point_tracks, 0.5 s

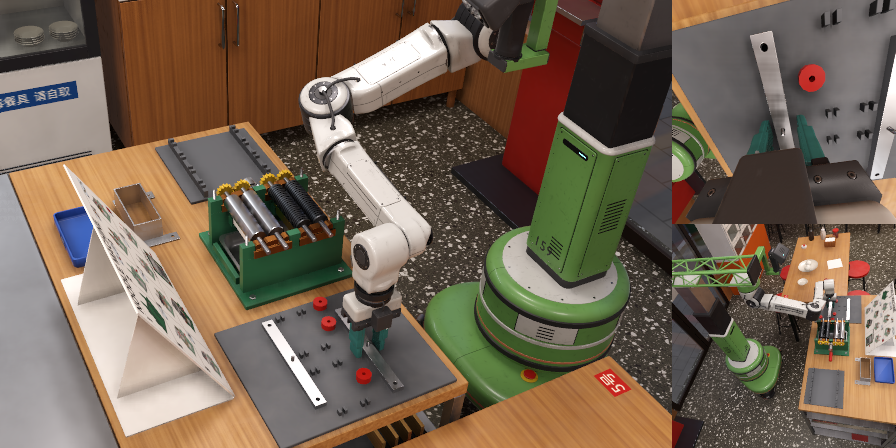R 57 221 1534, -6 79 61, -88 24 -40, 36. Base. Camera 1953, 6 -79 -61
0: (371.9, 295.1, 1.461)
1: (379.4, 339.1, 1.545)
2: (352.8, 348.2, 1.523)
base: (0.000, 0.000, 0.000)

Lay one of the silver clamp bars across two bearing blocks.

0: (371.9, 295.1, 1.461)
1: (371.0, 341.9, 1.538)
2: (361.4, 345.2, 1.530)
